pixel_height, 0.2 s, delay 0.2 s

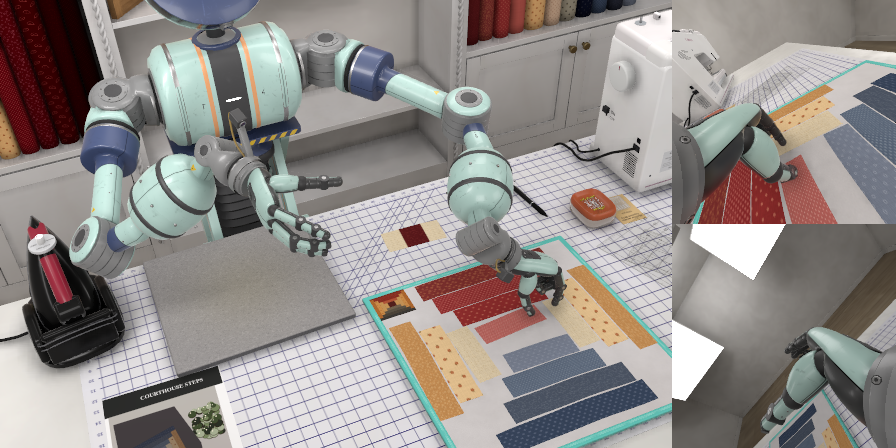R -59 711 898, 98 11 -15, -16 11 -98, 96, tips 15 -12 123, 21 106 124, 4 106 125, -13 107 122. L 321 1080 1036, 14 98 -12, -93 9 -35, 22, tips 15 -21 125, 15 -72 125, 6 -44 74, -10 -40 66. Camera 1106, -4 64 77, 100 7 0

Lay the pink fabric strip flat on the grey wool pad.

R328208395 L533305032498501506499t500499499i500500500m500500500r500500500
